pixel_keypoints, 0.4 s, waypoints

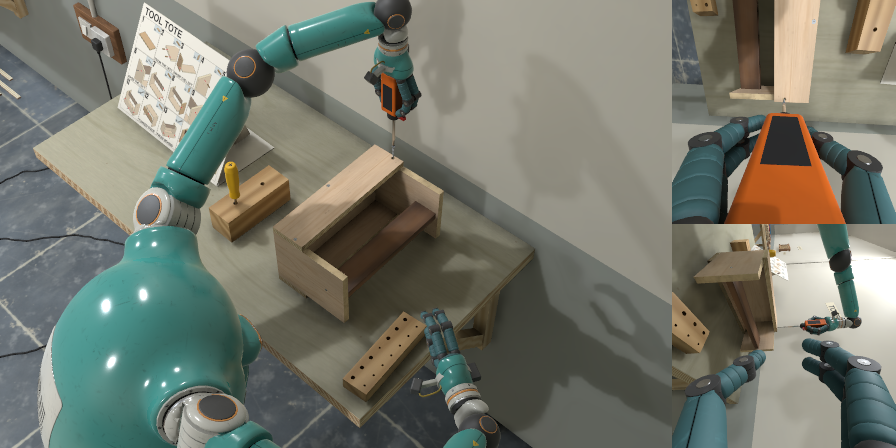R 177 190 1666, -28 -73 63, -3 -65 -76, 40, tips 0 -29 146, 12 28 147, -12 28 146. L 121 -256 1883, 5 64 76, -73 -50 47, 35, tips 0 26 144, 12 -26 146, -12 -26 146. Base. Camera 1605, -3 -65 -76

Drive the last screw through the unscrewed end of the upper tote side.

R617730500592664501594635499t500500500i500501500m500500500 L556255502549315500563327504t500464483i500529489m500529489 B500500500
